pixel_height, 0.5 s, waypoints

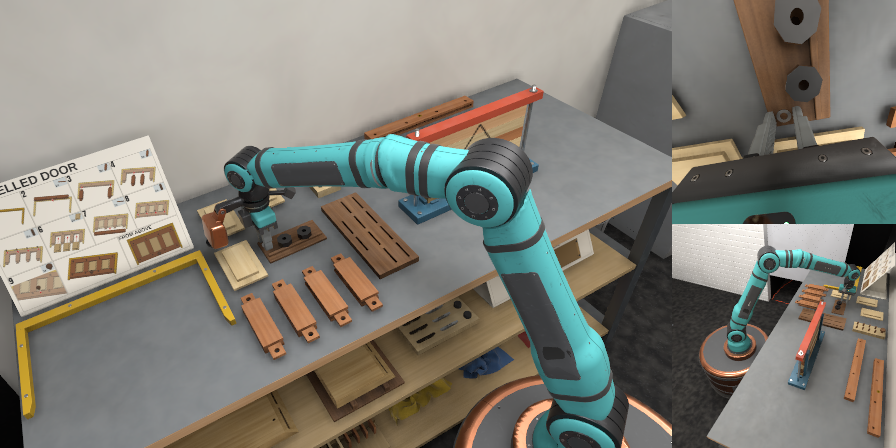R -253 895 970, 0 100 0, 51 0 -86, 25. Base. Camera 915, -5 66 75, 100 8 0

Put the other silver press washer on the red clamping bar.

R264241017500500500495
